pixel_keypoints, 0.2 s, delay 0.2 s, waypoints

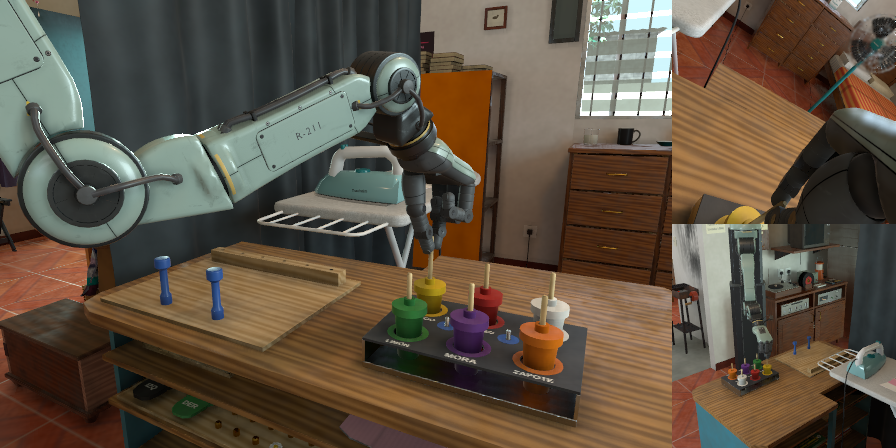R 147 24 706, 6 97 25, 74 -21 64, 0, tips 19 45 149, 22 67 150, 8 53 81, -14 50 72. Base. Camera 349, -1 -97 -23

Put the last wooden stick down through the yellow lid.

R595427501590545506598540506t501504499i500495499m500500499r500500499 B500500500
